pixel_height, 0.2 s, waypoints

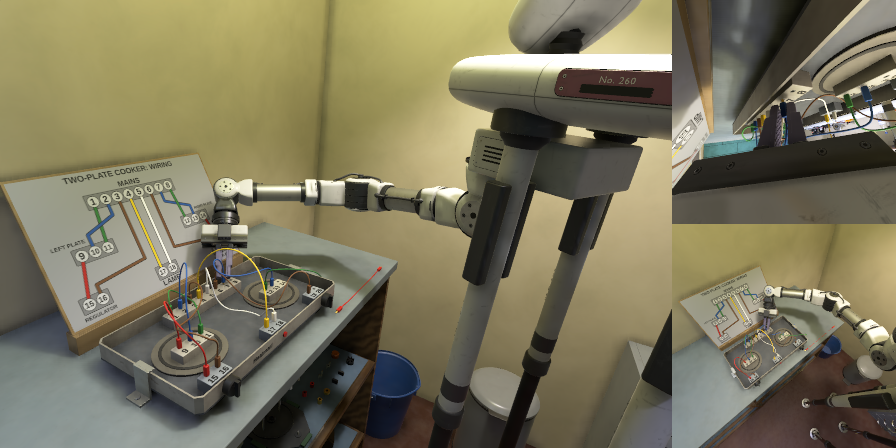R -234 466 835, 14 71 -69, 98 1 21, 10. Base. Camera 539, 3 35 94, 100 -9 0

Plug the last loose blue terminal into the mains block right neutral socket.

R223276062501500500490 B500500500
